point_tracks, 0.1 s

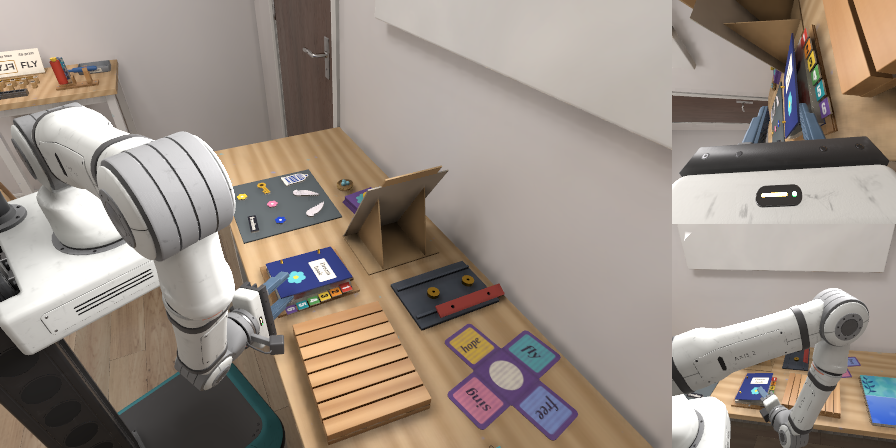R -105 129 820, 47 -40 78, 13 91 39, 40. Base. Camera 669, -2 -78 -62
0: (245.0, 321.8, 0.726)
1: (280.6, 273.9, 0.809)
2: (286.0, 299.2, 0.832)
base: (0.000, 0.000, 0.000)

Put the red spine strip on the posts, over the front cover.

0: (245.1, 322.0, 0.727)
1: (280.7, 274.1, 0.809)
2: (286.1, 299.3, 0.832)
